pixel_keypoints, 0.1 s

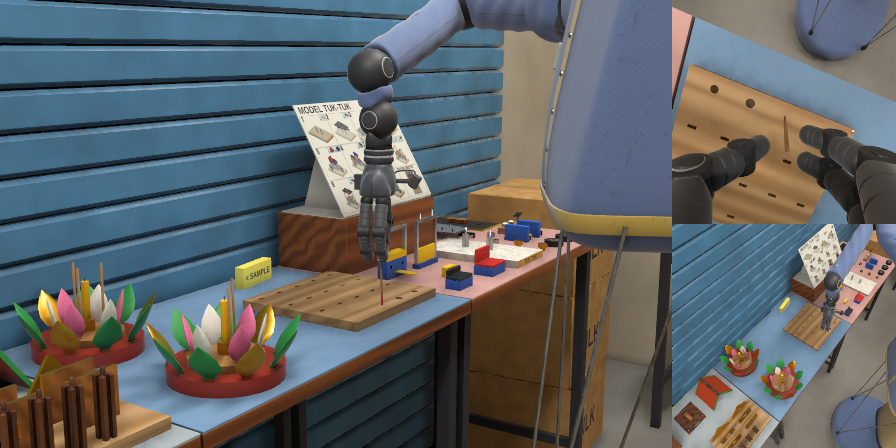R 87 52 1798, 1 98 19, -29 18 -94, 29, tips 0 -26 177, 15 25 178, -15 25 178. Base. Camera 503, -1 -98 -19

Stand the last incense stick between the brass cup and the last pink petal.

R541449500545533501538541498t500500500i500500500m500500500 B500500500
